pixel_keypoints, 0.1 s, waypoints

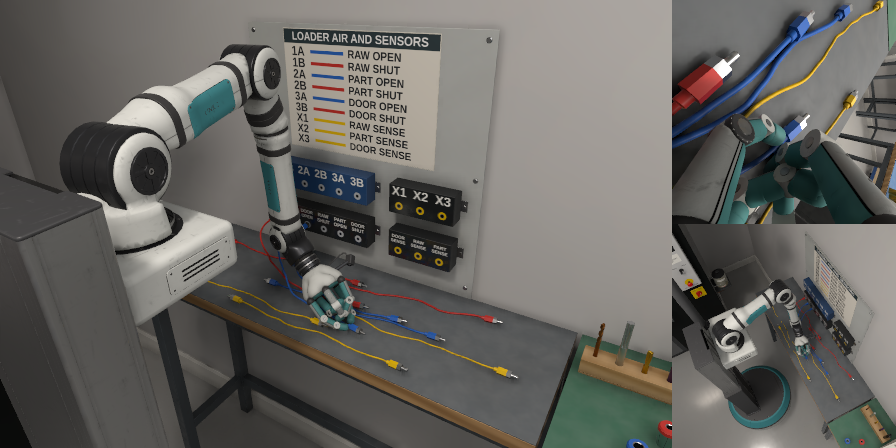R 28 231 1181, 58 81 -12, -47 21 -86, 18, tips 0 -12 142, -13 4 120, 15 22 108, -7 9 146, 20 7 92. Base. Camera 1646, -4 -89 -46

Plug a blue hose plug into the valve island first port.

R482582499514639502506649497t500500501i499500498m500500500r501502501l500500501 B500500500
